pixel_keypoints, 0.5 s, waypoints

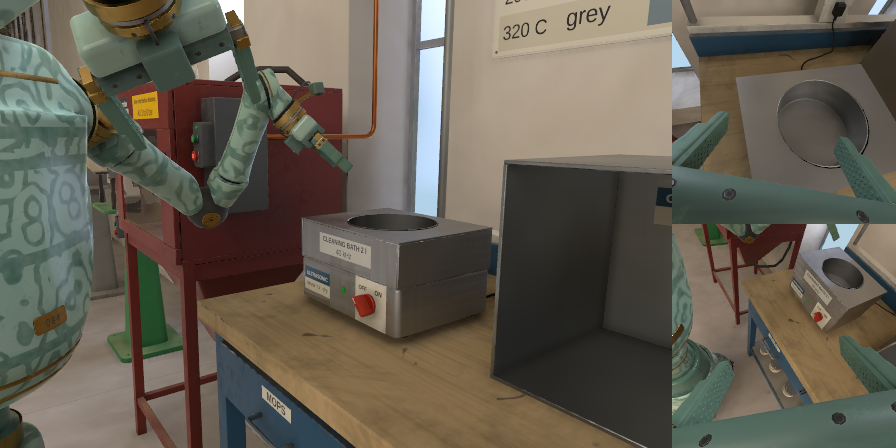R -139 -110 492, 8 46 89, 90 -41 13, 110. L 6 -127 1043, 72 63 29, 21 20 -96, 110. Camera 358, 0 -98 -18

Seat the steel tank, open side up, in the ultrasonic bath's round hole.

done
